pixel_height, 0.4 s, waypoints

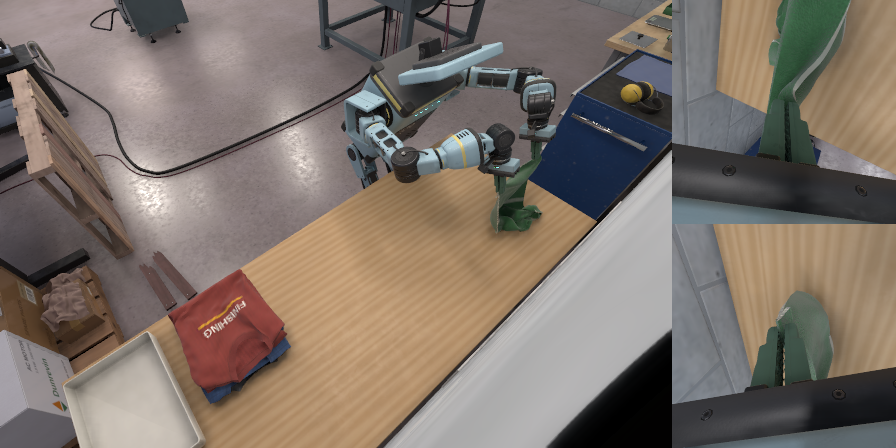R 566 925 843, 26 93 -26, -69 37 62, 4. L 755 928 1020, 25 93 -28, -62 37 69, 2. Base. Camera 1207, -2 80 60, 100 3 0

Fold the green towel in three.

R505177338492517491499 L546145336491504492498 B500500500
